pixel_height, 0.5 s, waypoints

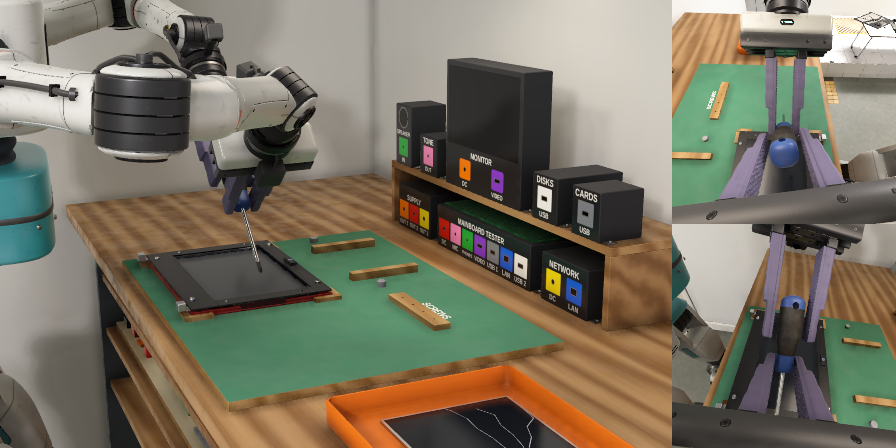R -137 334 1405, -29 65 70, 92 0 38, 26. L -152 304 1440, 26 71 -65, -87 -12 -49, 46. Base. Camera 489, 0 25 97, 100 2 0

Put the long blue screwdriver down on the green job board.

R241201155500500500474 L227158205500500500508 B500500500
